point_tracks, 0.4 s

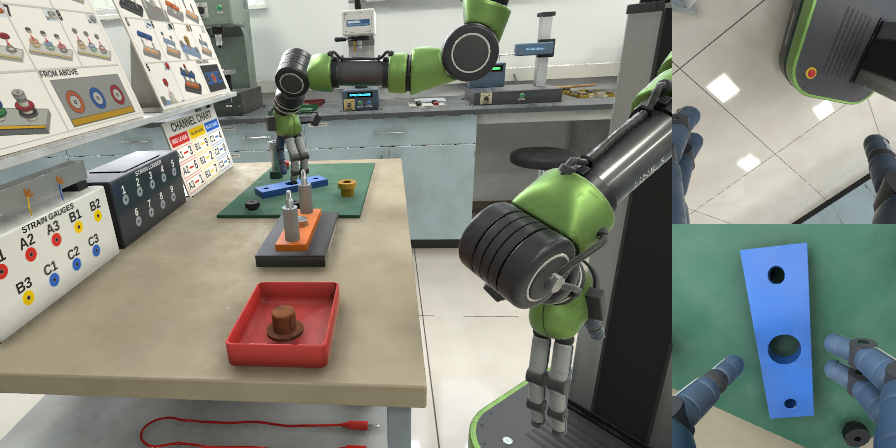R -107 -123 1078, 5 93 35, 50 28 -82, 65, tips 0 -42 146, 12 40 147, -12 41 147. L 283 176 544, 34 84 43, 66 -54 52, 126, tips 0 75 145, 12 -74 147, -12 -74 147. Base. Camera 1114, -5 -93 -36
0: (284.9, 119.3, 1.035)
1: (282.3, 167.6, 1.113)
2: (297.3, 174.3, 1.043)
3: (0.000, -0.042, 0.146)
4: (0.012, 0.040, 0.147)
5: (-0.012, 0.041, 0.147)
10: (559.7, 293.2, 0.492)
11: (594.7, 330.3, 0.582)
12: (546.8, 417.2, 0.506)
13: (0.000, 0.075, 0.145)
14: (0.012, -0.074, 0.147)
15: (-0.012, -0.074, 0.147)
base: (0.000, 0.000, 0.000)

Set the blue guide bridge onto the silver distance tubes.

0: (285.6, 127.8, 1.040)
1: (282.8, 175.2, 1.118)
2: (298.0, 182.5, 1.048)
3: (0.000, -0.041, 0.146)
4: (0.012, 0.041, 0.147)
10: (559.6, 293.3, 0.492)
11: (594.6, 330.2, 0.582)
12: (546.6, 417.2, 0.506)
